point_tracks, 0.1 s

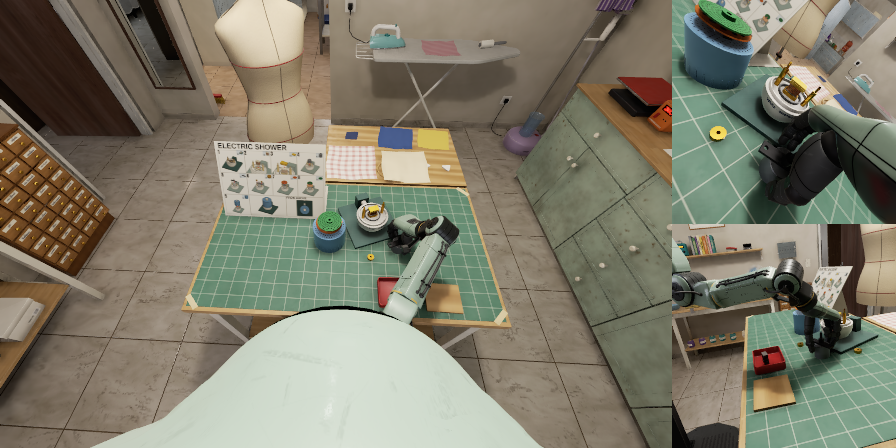R 236 68 989, 0 59 81, -34 -76 55, 64, tips 19 15 149, 31 97 150, 8 97 150, -13 48 79. Camera 1750, 0 -58 -81
0: (404.9, 222.2, 0.892)
1: (403.5, 250.3, 0.966)
2: (392.8, 232.5, 1.012)
3: (0.019, 0.015, 0.149)
4: (0.031, 0.097, 0.150)
5: (0.008, 0.097, 0.150)
6: (-0.013, 0.048, 0.079)

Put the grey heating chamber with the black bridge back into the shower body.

0: (404.6, 223.0, 0.895)
1: (403.3, 250.9, 0.969)
2: (392.6, 233.0, 1.015)
3: (0.019, 0.014, 0.149)
